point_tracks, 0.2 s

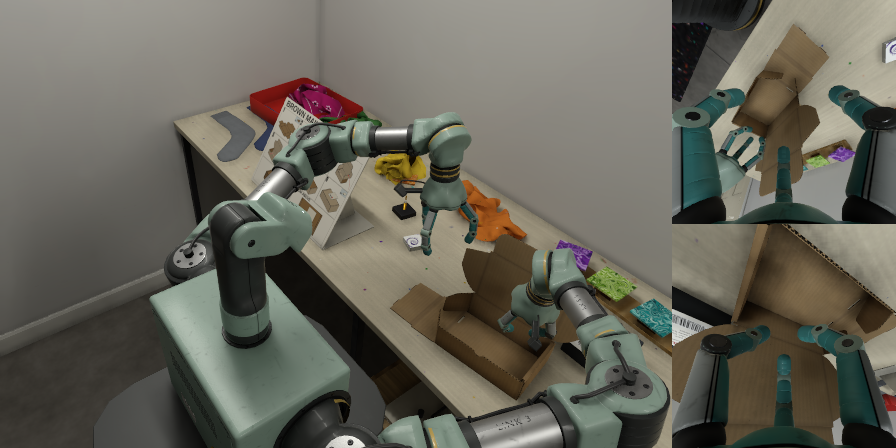R 400 214 1099, 6 55 83, -72 -56 42, 37, tips 0 -27 147, 23 14 146, -23 13 146. L 231 27 1125, 7 83 55, -36 -49 79, 102, tips 0 63 147, 49 -28 147, -50 -29 147. Base. Camera 984, 3 -77 -63
0: (536.3, 298.9, 0.999)
1: (532.9, 331.3, 1.087)
2: (509.8, 314.2, 1.111)
3: (0.000, -0.027, 0.147)
4: (0.023, 0.014, 0.146)
5: (-0.023, 0.013, 0.146)
10: (442.8, 187.8, 1.059)
11: (426.4, 221.8, 1.174)
12: (455.4, 250.2, 1.077)
13: (0.000, 0.063, 0.147)
14: (0.049, -0.028, 0.147)
15: (-0.050, -0.029, 0.147)
base: (0.000, 0.000, 0.000)

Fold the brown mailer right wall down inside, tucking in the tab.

0: (528.6, 315.8, 1.036)
1: (525.3, 344.5, 1.126)
2: (503.2, 327.4, 1.149)
5: (-0.023, 0.014, 0.146)
10: (432.4, 194.6, 1.082)
11: (419.5, 231.4, 1.185)
12: (447.1, 252.6, 1.103)
13: (0.000, 0.055, 0.147)
14: (0.039, -0.022, 0.147)
15: (-0.040, -0.023, 0.147)
